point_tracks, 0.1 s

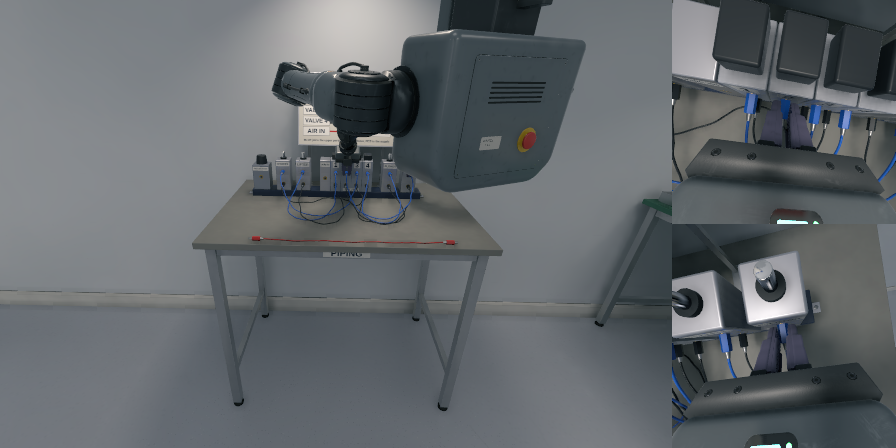R 314 -214 1322, -1 56 83, 100 2 0, 13. L 44 -220 1322, -1 56 83, 100 2 0, 12. Base. Camera 504, 2 -90 -44
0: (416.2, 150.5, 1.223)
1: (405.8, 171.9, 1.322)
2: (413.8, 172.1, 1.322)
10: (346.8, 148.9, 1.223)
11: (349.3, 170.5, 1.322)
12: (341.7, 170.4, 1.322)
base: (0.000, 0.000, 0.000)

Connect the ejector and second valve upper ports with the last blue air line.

0: (416.3, 150.4, 1.222)
1: (404.5, 172.0, 1.320)
2: (415.3, 172.3, 1.320)
10: (346.9, 148.9, 1.222)
11: (351.1, 170.6, 1.321)
12: (340.4, 170.4, 1.322)
